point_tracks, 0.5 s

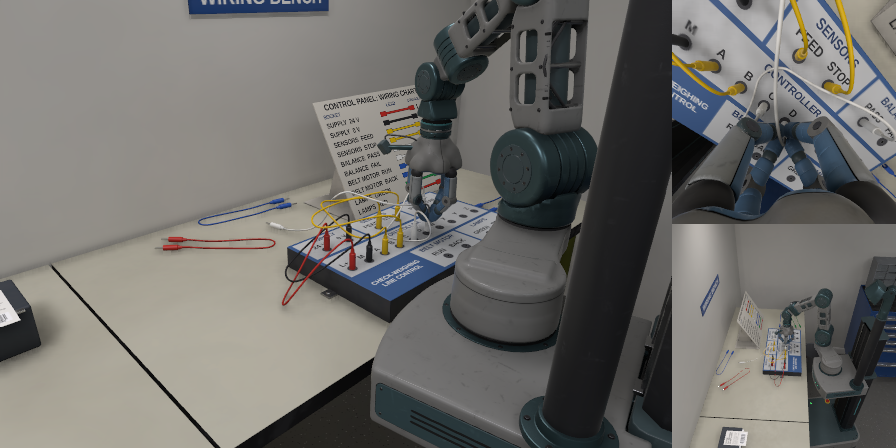R 189 -24 1049, 0 91 41, 77 -26 59, 3, tips 0 -10 157, 11 0 157, 0 12 157, -11 0 157. Base. Camera 1317, 0 -91 -41
0: (432.6, 154.3, 1.000)
1: (424.0, 212.6, 1.042)
2: (431.5, 209.8, 1.056)
3: (0.000, -0.010, 0.157)
4: (0.011, 0.000, 0.157)
5: (0.000, 0.012, 0.157)
6: (-0.011, 0.000, 0.157)
base: (0.000, 0.000, 0.000)

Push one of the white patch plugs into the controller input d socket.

0: (432.3, 160.7, 1.006)
1: (424.3, 218.3, 1.049)
2: (430.8, 215.8, 1.060)
3: (0.000, -0.006, 0.155)
4: (0.004, 0.000, 0.153)
5: (0.000, 0.006, 0.153)
6: (-0.003, 0.000, 0.153)
